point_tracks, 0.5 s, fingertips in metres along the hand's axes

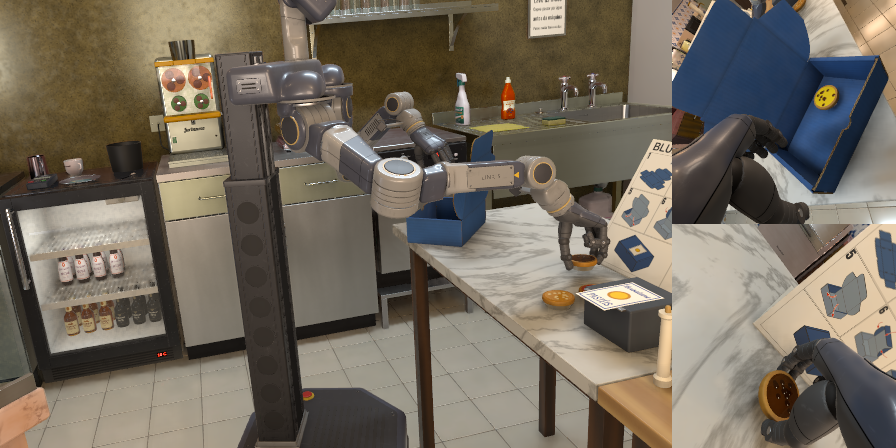R 530 78 1287, 14 98 11, 94 -17 30, 53, tips 15 11 125, 24 80 126, 7 79 125, -10 41 63, -21 39 57. L 284 -143 1755, 23 90 36, -55 -19 81, 70, tips 15 -4 124, 21 -89 126, 4 -90 125, -13 -90 121, -27 -90 109. Base. Camera 1335, -8 -96 -28
0: (576.9, 204.3, 1.273)
1: (568.2, 262.7, 1.276)
2: (595.9, 256.3, 1.298)
3 thumb: (0.015, 0.011, 0.125)
4 index: (0.024, 0.080, 0.126)
5 middle: (0.007, 0.079, 0.125)
6 ring: (-0.010, 0.041, 0.063)
7 little: (-0.021, 0.039, 0.057)
10: (425.0, 134.7, 1.712)
11: (421.7, 172.1, 1.792)
12: (442.7, 175.9, 1.719)
13 thumb: (0.015, -0.004, 0.124)
14 index: (0.021, -0.089, 0.126)
15 middle: (0.004, -0.090, 0.125)
16 ring: (-0.013, -0.090, 0.121)
17 little: (-0.027, -0.090, 0.109)
base: (0.000, 0.000, 0.000)

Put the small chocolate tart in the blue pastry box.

0: (559.2, 148.5, 1.239)
1: (552.6, 208.6, 1.240)
2: (577.8, 202.6, 1.268)
3 thumb: (0.015, 0.014, 0.124)
5 middle: (0.007, 0.078, 0.126)
6 ring: (-0.010, 0.041, 0.064)
7 little: (-0.021, 0.040, 0.058)
10: (424.9, 134.8, 1.712)
11: (421.6, 172.2, 1.792)
12: (442.7, 176.0, 1.718)
13 thumb: (0.015, -0.005, 0.124)
16 ring: (-0.013, -0.089, 0.121)
